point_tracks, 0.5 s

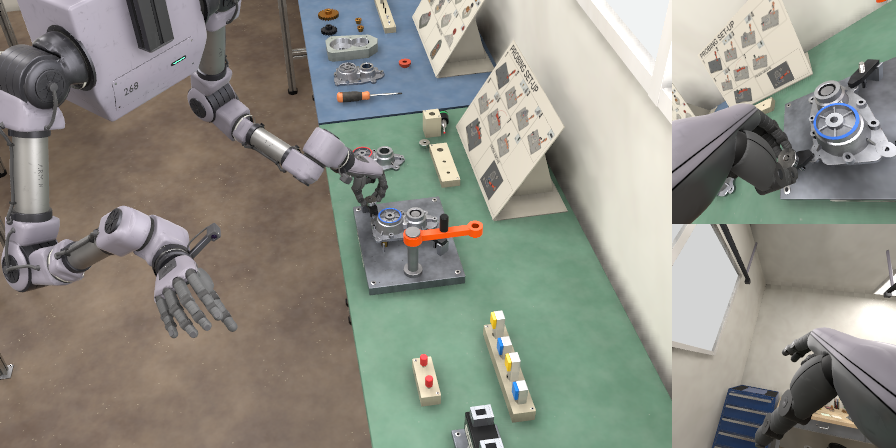R -171 144 1169, 62 75 -24, -12 -21 -97, 96, tips 15 -12 123, 26 105 124, 5 106 125, -16 106 122, -40 102 103. L 85 -62 1955, 8 75 66, -87 37 -32, 21, tips 15 -28 124, 22 -66 125, 5 -63 125, -11 -40 64, -27 -38 58. Base. Camera 1333, -7 -75 -66
0: (173.3, 259.2, 1.197)
1: (229.6, 323.6, 1.225)
2: (208.7, 316.7, 1.112)
3: (0.015, -0.012, 0.123)
4: (0.026, 0.105, 0.124)
5: (0.005, 0.106, 0.125)
6: (-0.016, 0.106, 0.122)
7: (-0.040, 0.102, 0.103)
10: (366.6, 159.1, 1.876)
11: (362.0, 200.9, 1.949)
12: (376.3, 194.9, 1.962)
13: (0.015, -0.028, 0.124)
14: (0.022, -0.066, 0.125)
15: (0.005, -0.063, 0.125)
16: (-0.011, -0.040, 0.064)
17: (-0.027, -0.038, 0.058)
base: (0.000, 0.000, 0.000)

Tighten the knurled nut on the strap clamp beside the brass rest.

0: (173.3, 259.3, 1.197)
1: (229.7, 323.5, 1.225)
2: (208.9, 316.7, 1.112)
10: (367.3, 159.0, 1.877)
11: (364.3, 197.6, 1.958)
12: (374.6, 198.2, 1.953)
13: (0.018, -0.056, 0.113)
14: (0.021, -0.052, 0.120)
15: (0.005, -0.050, 0.119)
16: (-0.011, -0.040, 0.058)
17: (-0.027, -0.038, 0.054)
